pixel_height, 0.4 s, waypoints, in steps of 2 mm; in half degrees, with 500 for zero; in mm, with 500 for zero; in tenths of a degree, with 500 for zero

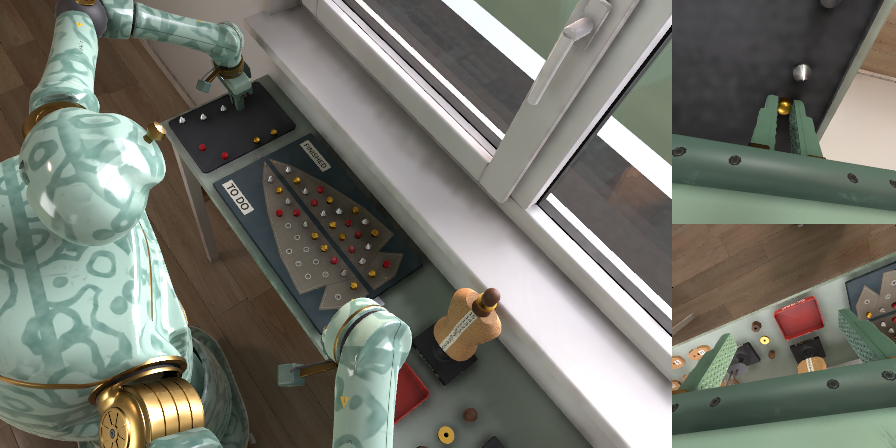R 74 753 168, 0 100 0, -44 0 90, 110. L -178 1047 948, 5 100 6, -59 -1 81, 15. Base. Camera 1847, 6 87 49, 100 -7 0

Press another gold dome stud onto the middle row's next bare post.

R348385547 L235096412500500500485 B500500500
